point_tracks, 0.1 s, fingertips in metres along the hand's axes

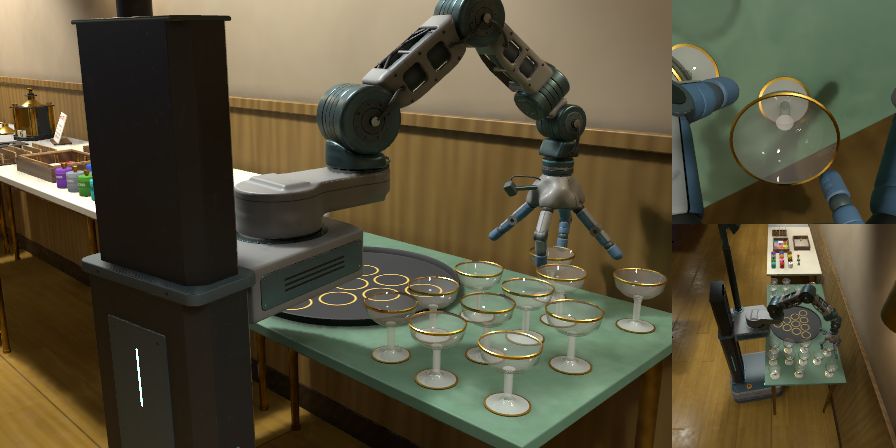R 435 55 1423, 1 97 25, 57 -22 79, 104, tips 0 -61 158, 124 0 138, 0 61 158, -124 0 138. Base. Camera 1227, -2 -97 -26
0: (555.1, 192.2, 1.393)
1: (540.7, 258.3, 1.374)
2: (560.9, 243.1, 1.472)
3 thumb: (0.000, -0.061, 0.158)
4 index: (0.124, 0.000, 0.138)
5 middle: (0.000, 0.061, 0.158)
6 ring: (-0.124, 0.000, 0.138)
base: (0.000, 0.000, 0.000)

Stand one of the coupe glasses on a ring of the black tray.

0: (555.0, 192.1, 1.393)
1: (542.3, 257.1, 1.381)
2: (559.6, 244.1, 1.465)
3 thumb: (0.000, -0.051, 0.158)
4 index: (0.126, 0.000, 0.136)
5 middle: (0.000, 0.053, 0.158)
6 ring: (-0.126, 0.000, 0.136)
